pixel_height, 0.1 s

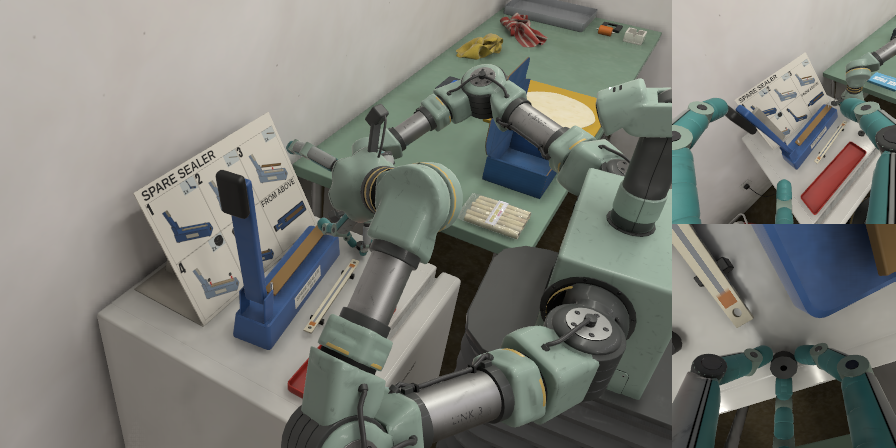R 119 948 1206, 0 100 0, -11 0 99, 26, tips 0 -21 146, 18 10 146, -18 11 146. L 23 499 786, -39 42 82, 83 -23 51, 120, tips 0 68 147, 59 -34 147, -59 -34 147. Base. Camera 968, 4 59 80, 100 -6 0

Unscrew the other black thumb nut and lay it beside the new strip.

R362231057500501502511t500492500i507504500m493504500 L334204410490490466483t500495500i490506500m510506500 B500500500
